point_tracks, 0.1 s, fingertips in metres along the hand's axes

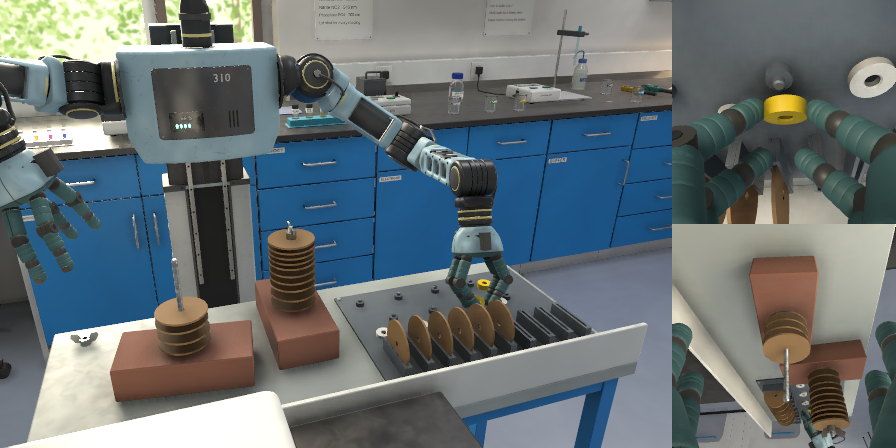R -362 29 723, 37 83 41, -14 -39 91, 112, tips 19 -66 131, 19 66 131, -19 66 131, -19 -66 131. L 258 137 962, 6 100 -1, 99 -6 13, 24, tips 18 21 131, 19 -19 131, -19 -15 129, -19 15 130. Base. Camera 534, 0 -92 -39
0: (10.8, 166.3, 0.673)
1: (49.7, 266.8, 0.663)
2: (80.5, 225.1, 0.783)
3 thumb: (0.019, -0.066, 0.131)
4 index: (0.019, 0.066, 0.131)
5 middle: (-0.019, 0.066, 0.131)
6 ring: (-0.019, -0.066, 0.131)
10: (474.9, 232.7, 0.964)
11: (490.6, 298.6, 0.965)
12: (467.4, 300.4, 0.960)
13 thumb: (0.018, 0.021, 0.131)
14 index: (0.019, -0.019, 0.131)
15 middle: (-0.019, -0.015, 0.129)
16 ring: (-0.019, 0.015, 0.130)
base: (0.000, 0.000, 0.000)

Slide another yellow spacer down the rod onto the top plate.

0: (10.9, 166.1, 0.673)
1: (49.6, 266.6, 0.663)
2: (80.4, 225.0, 0.783)
10: (473.4, 207.8, 0.948)
11: (484.9, 275.3, 0.947)
12: (469.9, 276.3, 0.944)
13 thumb: (0.018, 0.017, 0.130)
14 index: (0.019, -0.014, 0.130)
15 middle: (-0.019, -0.014, 0.129)
16 ring: (-0.019, 0.014, 0.129)
